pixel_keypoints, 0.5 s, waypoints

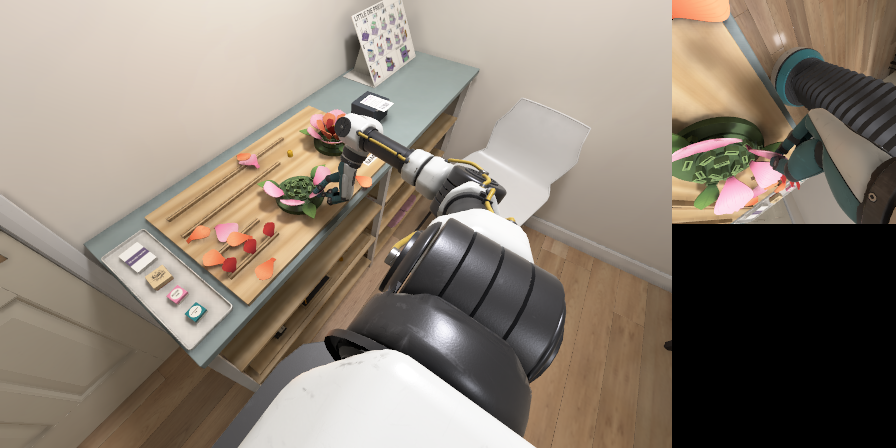R -46 -78 817, -86 33 38, 44 86 25, 0, tips 18 29 125, 18 42 122, 6 45 64, -10 43 57, -22 42 52. Base. Head -53 53. Camera 691, 0 -60 -80

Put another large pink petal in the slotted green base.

R519437510t501508498i501497498m500500500r500500500l500500500 B500500500
